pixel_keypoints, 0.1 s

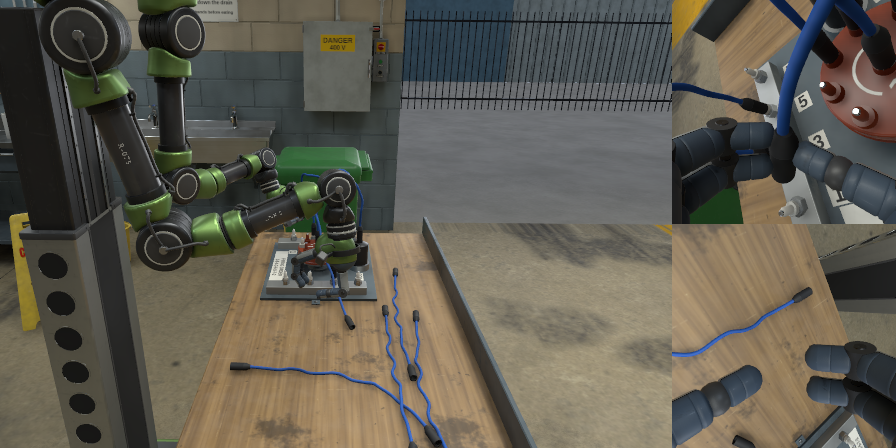R -56 144 1077, -51 78 36, -80 -58 14, 26, tips 0 -22 130, 12 21 130, -12 21 131. L -106 -25 1687, 70 52 48, -34 84 -41, 10, tips 0 14 128, 12 -14 129, -12 -13 131. Base. Camera 750, 1 -93 -36

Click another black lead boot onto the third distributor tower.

R501534500480607500465590500t500501499i500500500m500500500 L441454499470485492471479492t500488495i500512492m500516488 B500500500
